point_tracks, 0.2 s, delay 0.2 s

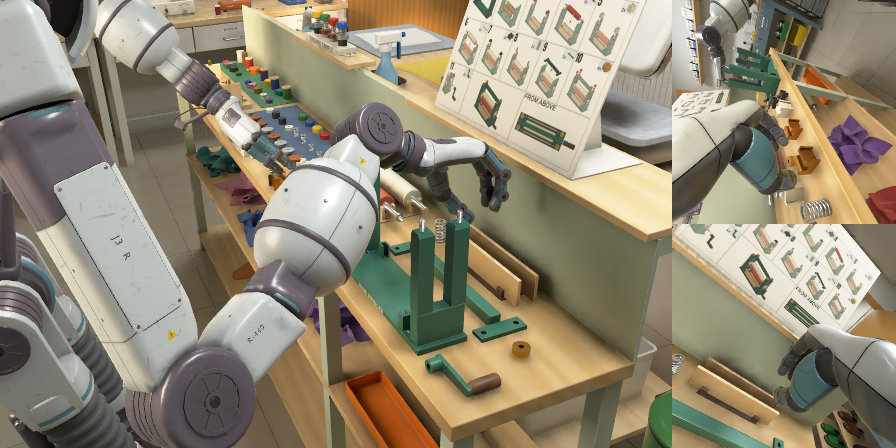R 233 -30 1119, 45 76 47, 82 -56 10, 22, tips 22 37 153, 30 79 155, 6 79 154. L -146 -147 1591, 62 53 58, -45 -37 82, 47, tips 21 -24 153, 30 -91 154, 6 -92 155. Base. Camera 672, -4 -88 -47
0: (448.9, 145.8, 1.063)
1: (466.1, 211.9, 1.117)
2: (486.4, 197.8, 1.121)
3: (0.022, 0.037, 0.153)
4: (0.030, 0.079, 0.155)
5: (0.006, 0.079, 0.154)
10: (236.6, 128.8, 1.521)
11: (267.3, 156.1, 1.618)
12: (277.9, 164.4, 1.564)
13: (0.021, -0.024, 0.153)
14: (0.030, -0.091, 0.154)
15: (0.006, -0.092, 0.155)
base: (0.000, 0.000, 0.000)

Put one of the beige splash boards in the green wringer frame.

0: (438.8, 163.3, 1.127)
1: (456.3, 224.6, 1.181)
2: (475.4, 211.0, 1.185)
5: (0.006, 0.079, 0.155)
10: (237.2, 131.1, 1.525)
11: (267.9, 158.1, 1.622)
12: (278.4, 166.5, 1.568)
15: (0.006, -0.091, 0.154)
